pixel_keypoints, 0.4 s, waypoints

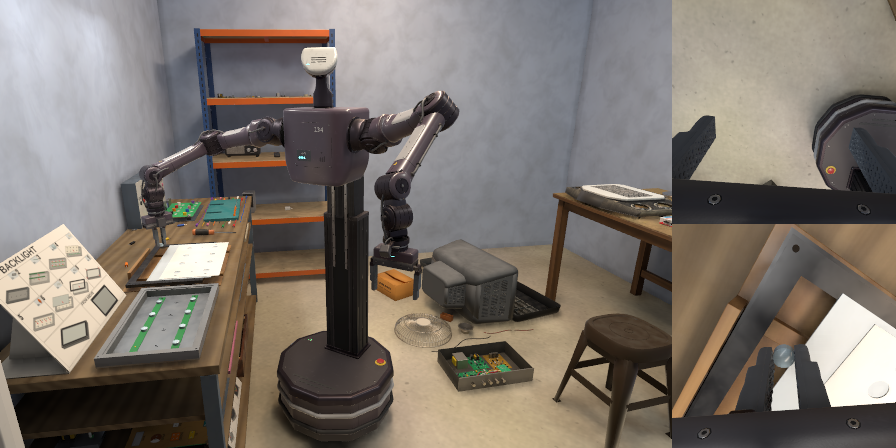R -724 76 1788, 2 96 29, 71 -22 67, 16. L 159 179 1175, 2 95 30, -86 -14 49, 110. Base. Camera 1418, -1 -95 -30

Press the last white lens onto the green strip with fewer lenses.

R321484500323527503328524498 L559535500536589500580604500 B590563628
